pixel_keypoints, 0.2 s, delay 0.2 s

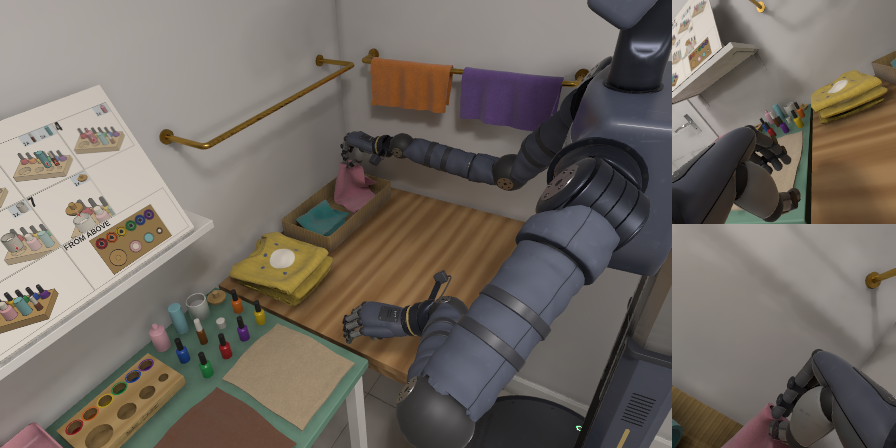R 20 -210 1494, -48 44 75, -66 -75 2, 2, tips 10 16 124, 19 28 115, 5 37 119, -12 47 122, -27 49 109. L 61 232 1017, -29 59 75, 91 41 3, 32, tips 15 -24 124, 21 -70 126, 4 -70 125, -13 -71 122, -28 -73 109. Base. Camera 858, -8 -81 -58

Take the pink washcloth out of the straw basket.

R522374508504409508502406508t500501500i499499499m500500500r500500500l500500500 L547620500t500501501i500500500m500500500r500500500l500500500 B500500500
